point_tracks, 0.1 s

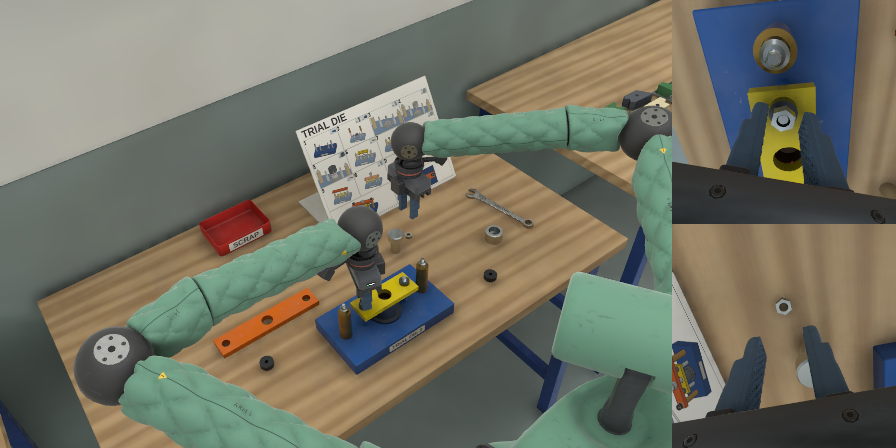R 182 -37 1569, 6 73 68, 57 53 -62, 32. L 60 160 1337, 7 73 68, -28 -64 72, 27. Base. Camera 1147, -7 -73 -68
0: (408.1, 170.8, 1.487)
1: (400.7, 203.0, 1.585)
2: (414.0, 213.7, 1.553)
10: (360.8, 259.0, 1.256)
11: (359.6, 289.7, 1.354)
12: (366.4, 305.6, 1.321)
base: (0.000, 0.000, 0.000)

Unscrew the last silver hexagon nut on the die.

0: (408.2, 170.8, 1.487)
1: (400.8, 203.0, 1.585)
2: (414.0, 213.7, 1.553)
10: (360.9, 259.1, 1.256)
11: (359.8, 289.8, 1.355)
12: (366.5, 305.7, 1.321)
